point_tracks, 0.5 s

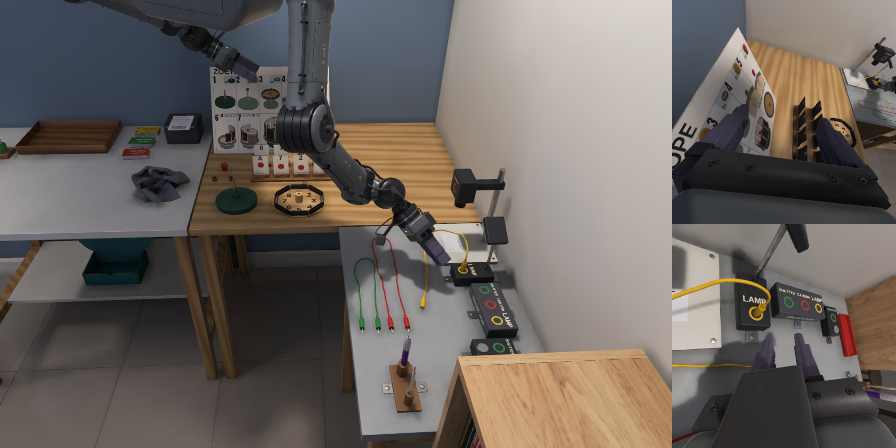R 261 86 1208, 63 77 4, 10 -3 -100, 30. L -273 -500 1606, 84 44 31, 3 54 -84, 94. Base. Camera 897, 2 -79 -62
0: (409.9, 220.2, 1.203)
1: (437.2, 257.2, 1.232)
2: (443.4, 258.0, 1.183)
10: (218.9, 51.4, 1.569)
11: (250.2, 76.2, 1.558)
12: (254.1, 66.8, 1.654)
base: (0.000, 0.000, 0.000)

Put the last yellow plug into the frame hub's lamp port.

0: (414.0, 218.4, 1.196)
1: (425.3, 266.4, 1.207)
2: (440.9, 261.4, 1.166)
10: (218.9, 51.4, 1.569)
11: (250.2, 76.3, 1.558)
12: (254.1, 66.8, 1.654)
